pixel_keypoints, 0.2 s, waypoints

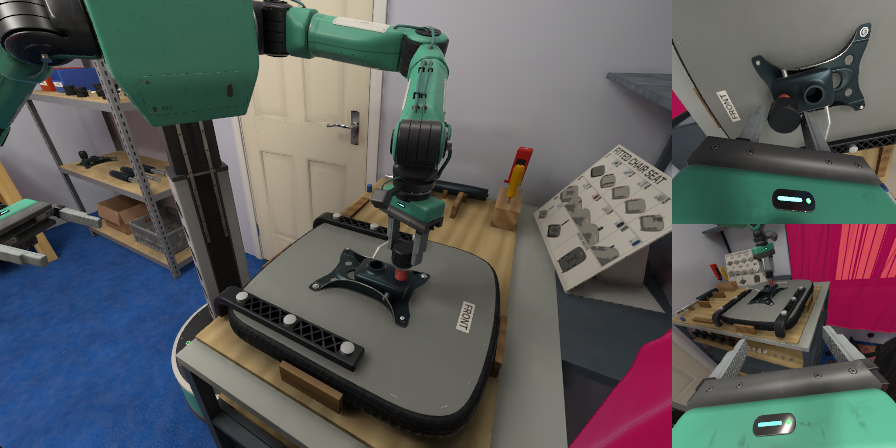R -484 27 544, 96 25 7, -8 52 -85, 110. L 133 51 582, 1 86 51, -57 -41 71, 52. Base. Camera 523, -1 -86 -51

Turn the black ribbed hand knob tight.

R166496500 L574454499549531481585546519 B500500500
